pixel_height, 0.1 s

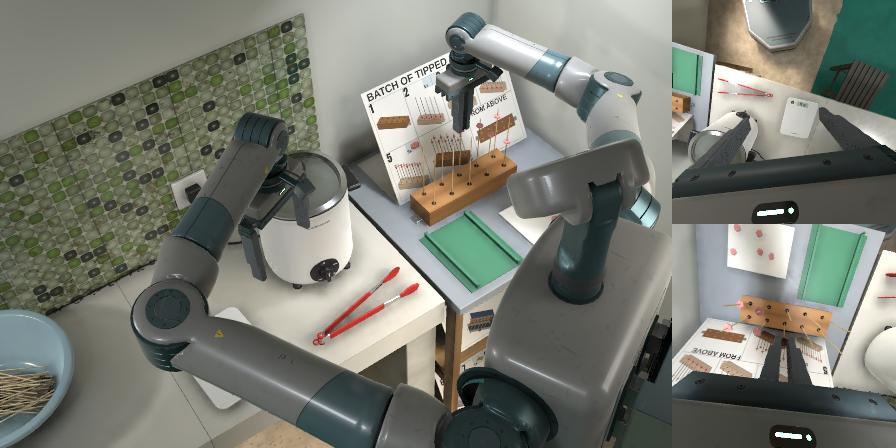R 197 1306 1496, -1 100 1, -82 0 -58, 11. L -182 1107 969, 0 100 0, -53 0 -85, 128. Base. Camera 1518, -6 74 68, 100 8 0

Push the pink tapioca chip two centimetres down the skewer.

R460129197499500499500 L281245411500500500500 B500500500
